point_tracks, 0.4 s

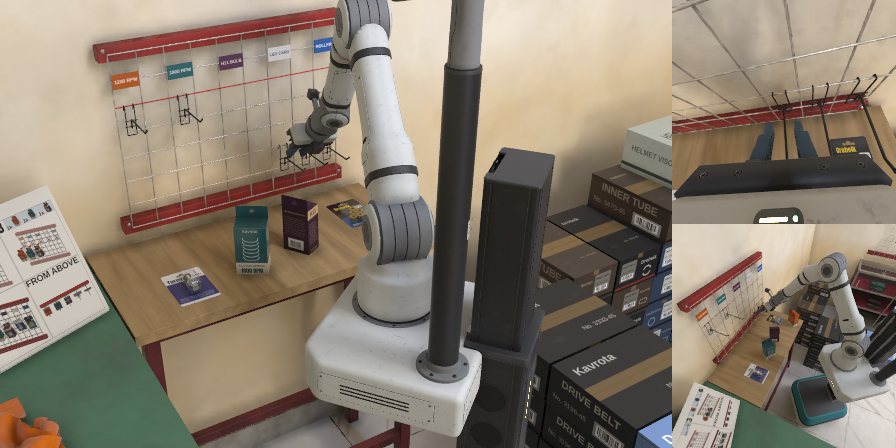R -101 -183 2044, -44 37 82, 85 -12 51, 28. Camera 1018, -1 -87 -48
0: (315.2, 129.4, 1.946)
1: (287.2, 151.9, 2.032)
2: (303.7, 150.4, 2.057)

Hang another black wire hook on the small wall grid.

0: (310.4, 140.3, 1.973)
1: (283.0, 162.0, 2.059)
2: (299.3, 160.5, 2.083)
